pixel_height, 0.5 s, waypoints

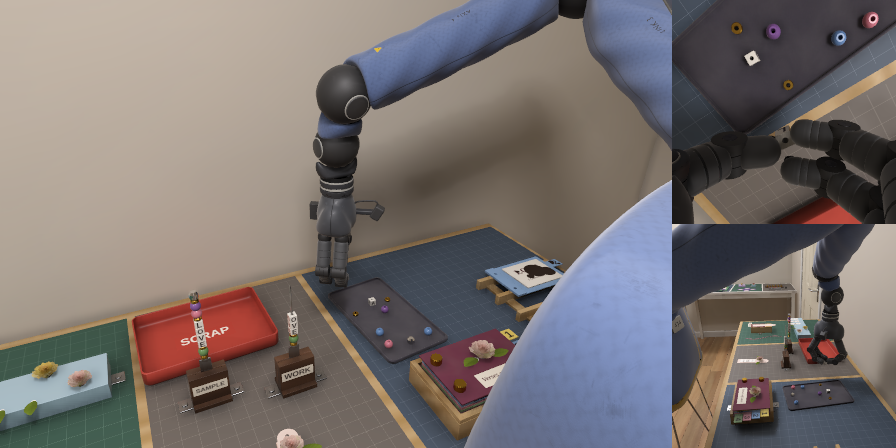R -2 519 789, 0 100 0, -19 0 -98, 3, tips 0 -14 159, 15 14 161, -15 9 159. Camera 609, 0 46 89, 100 1 0

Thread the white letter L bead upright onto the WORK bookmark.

R316262169500490500497t500504498i500495498m500500500
